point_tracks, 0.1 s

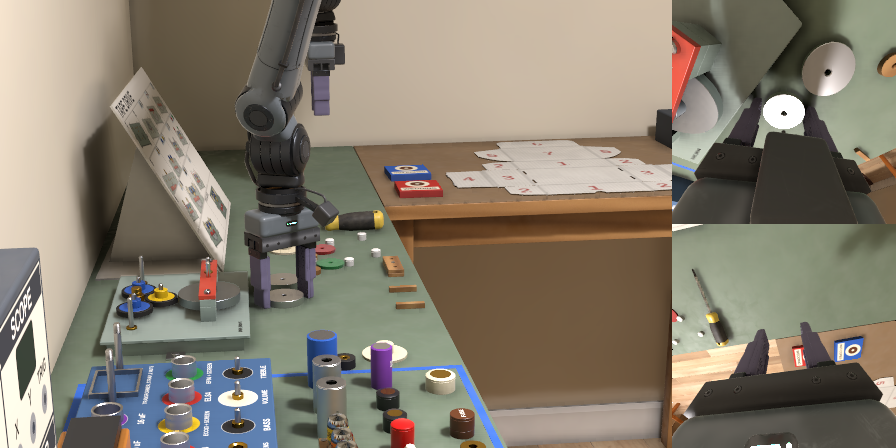R -29 -219 2043, 2 96 27, -9 -27 96, 46. L -73 97 1547, 2 96 27, 82 -17 55, 61. Base. Camera 526, -2 -96 -27
0: (318.0, 40.5, 2.010)
1: (320.9, 108.4, 2.011)
2: (318.2, 102.4, 2.074)
10: (280.6, 209.7, 1.515)
11: (307.0, 286.2, 1.569)
12: (258.3, 297.8, 1.525)
base: (0.000, 0.000, 0.000)

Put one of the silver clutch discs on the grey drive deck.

10: (280.6, 209.6, 1.514)
11: (302.2, 287.2, 1.565)
12: (263.5, 296.5, 1.529)
